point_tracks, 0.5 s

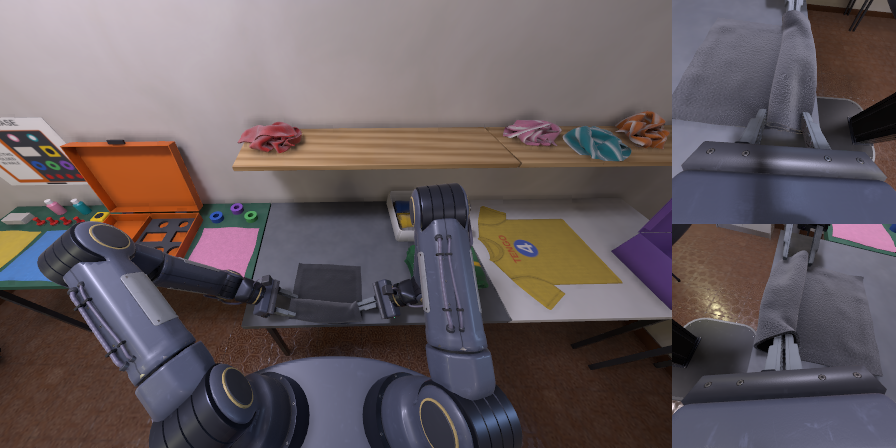R 83 276 751, -79 42 45, -17 -86 48, 4. L -148 277 763, 76 45 48, -1 74 -67, 50. Base. Head 0 48. Camera 774, 0 -67 -74
0: (392.0, 295.8, 0.696)
1: (360.5, 309.2, 0.745)
2: (358.9, 301.8, 0.757)
10: (259.3, 293.9, 0.705)
11: (290.1, 314.7, 0.739)
12: (293.1, 294.5, 0.786)
base: (0.000, 0.000, 0.000)
head: (0.002, 0.837)

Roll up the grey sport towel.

0: (392.0, 295.8, 0.696)
1: (360.4, 308.6, 0.746)
2: (359.0, 302.4, 0.756)
10: (259.2, 295.3, 0.703)
11: (290.2, 314.6, 0.740)
12: (292.8, 297.1, 0.781)
head: (0.005, 0.836)
